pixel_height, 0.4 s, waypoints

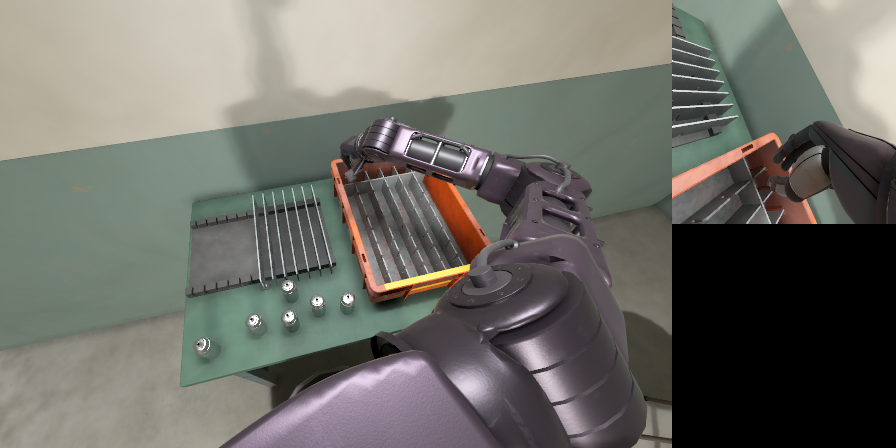R 45 500 511, 15 97 19, -59 -6 81, 14, tips 13 26 104, 20 53 106, 5 53 105, -8 33 56, -18 33 50. Base. Head -33 56. Camera 660, 0 83 56, 100 0 0

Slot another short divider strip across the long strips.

R321183156498447498501t500500500i500501500m500500500r500500500l501500500 B500500500 E501500
